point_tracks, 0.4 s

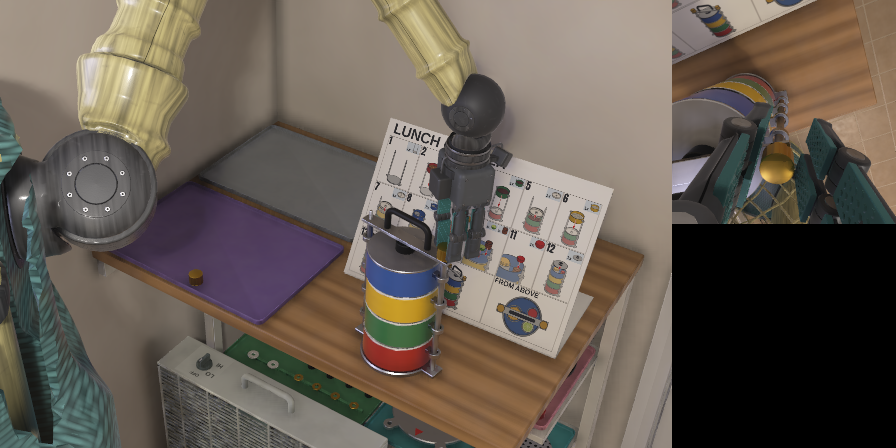R 182 25 1434, -2 81 59, 33 56 -76, 30. Base. Camera 1985, 2 -81 -59
0: (464.1, 173.1, 1.363)
1: (449.2, 230.3, 1.453)
2: (463.4, 249.6, 1.415)
base: (0.000, 0.000, 0.000)

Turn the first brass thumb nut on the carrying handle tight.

0: (464.8, 174.8, 1.360)
1: (454.1, 233.9, 1.446)
2: (460.0, 249.6, 1.415)
